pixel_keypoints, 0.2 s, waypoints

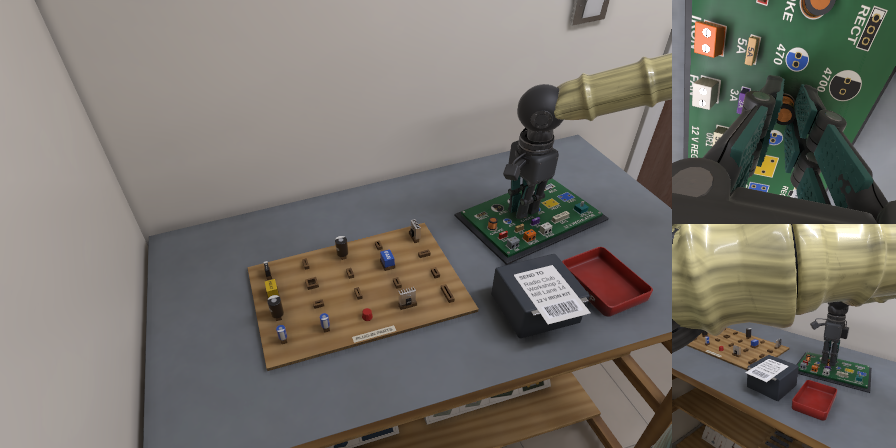R 403 -40 1092, 10 75 65, -40 -57 72, 13. Base. Camera 766, -9 -75 -65

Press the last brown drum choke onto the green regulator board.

R694400500693478497680461503 B500500500
